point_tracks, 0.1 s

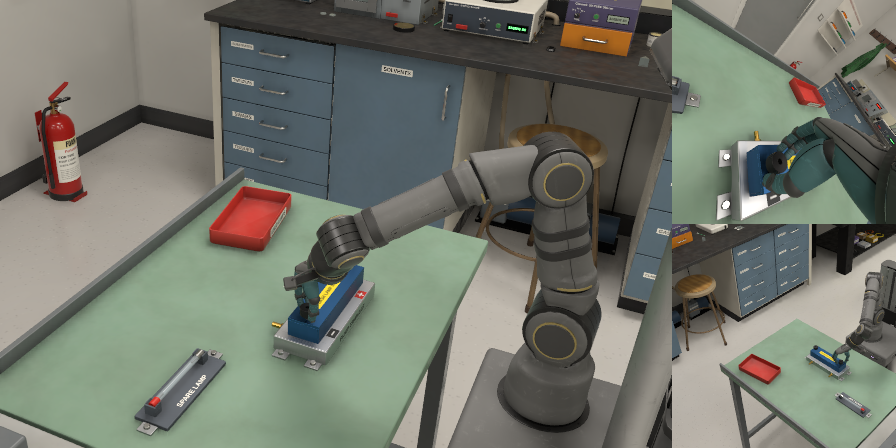R -47 140 1260, -4 87 49, -35 -47 81, 31, tips 13 17 104, 18 61 105, 3 61 105. Base. Camera 842, 5 -86 -50
0: (308.6, 245.6, 1.201)
1: (311.6, 316.0, 1.239)
2: (301.8, 298.6, 1.281)
3: (0.013, 0.017, 0.104)
4: (0.018, 0.061, 0.105)
5: (0.003, 0.061, 0.105)
base: (0.000, 0.000, 0.000)

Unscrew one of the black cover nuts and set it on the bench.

0: (309.0, 245.5, 1.202)
1: (300.9, 315.2, 1.240)
2: (312.4, 298.3, 1.283)
